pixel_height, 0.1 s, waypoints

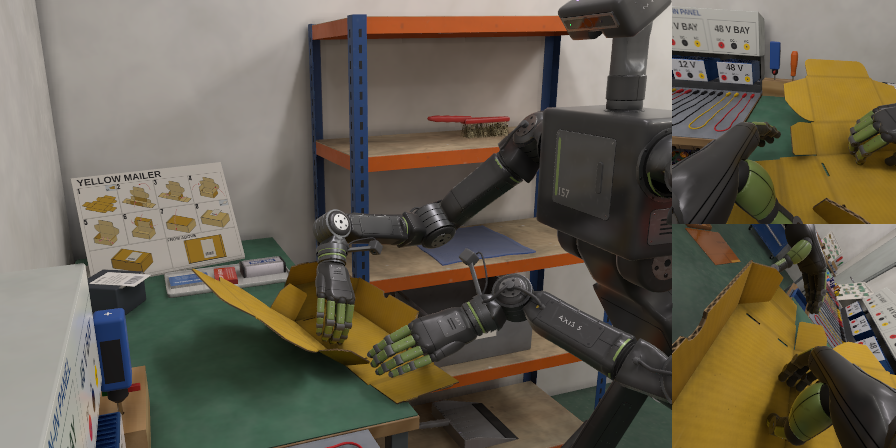R -18 537 1119, -22 97 -10, 28 -4 -96, 45, tips 15 17 124, 21 77 126, 4 77 125, -12 78 122, -28 80 109. L 103 507 972, -53 72 44, 76 19 62, 96, tips 15 21 118, 21 -114 119, 4 -115 121, -13 -116 116, -28 -113 96. Base. Camera 556, -1 27 96, 100 3 0

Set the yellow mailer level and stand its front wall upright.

R334327028500498499501t504499500i500502500m500500500r500500500 L401352043501501499500t500496502i500503501m500503502r500503502l500503503 B500500500
